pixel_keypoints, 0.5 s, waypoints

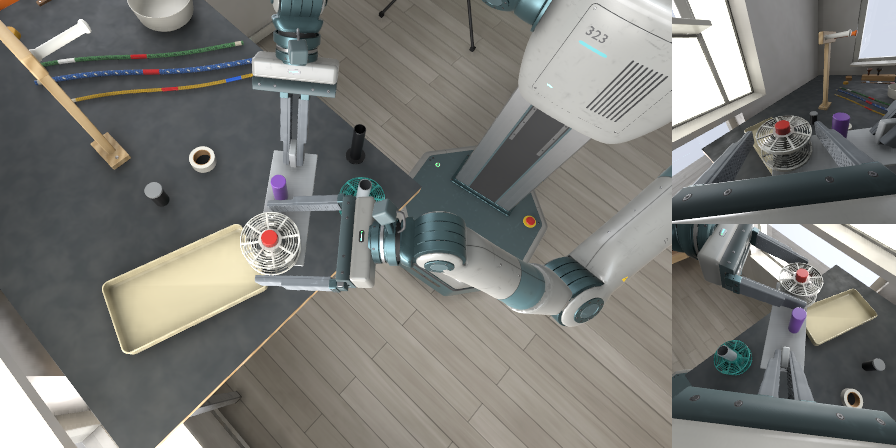R -74 -119 718, -9 81 58, -99 -10 0, 12. L -103 28 644, -96 1 28, 9 -93 35, 112. Camera 796, 4 -35 -93

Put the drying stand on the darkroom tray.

R457315501456416499445413500 L580550452504488458496613453
